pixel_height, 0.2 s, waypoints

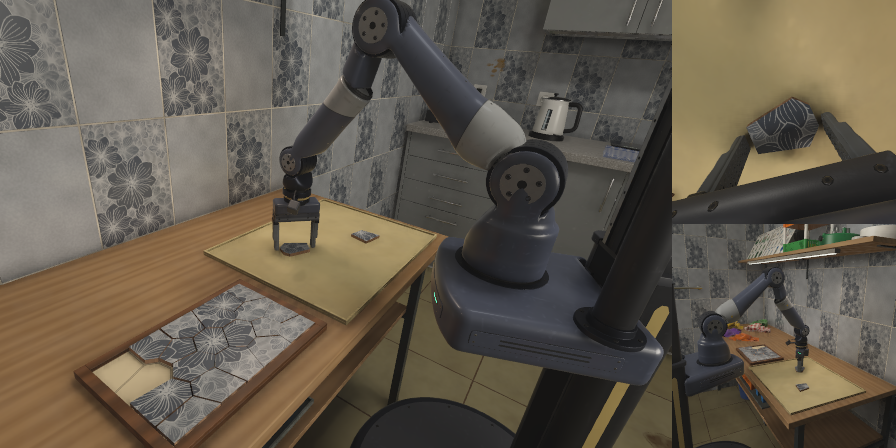R -69 454 866, 0 100 0, -95 0 -30, 85. Base. Camera 479, 3 41 91, 100 -8 0

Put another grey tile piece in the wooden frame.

R294243024500500500486
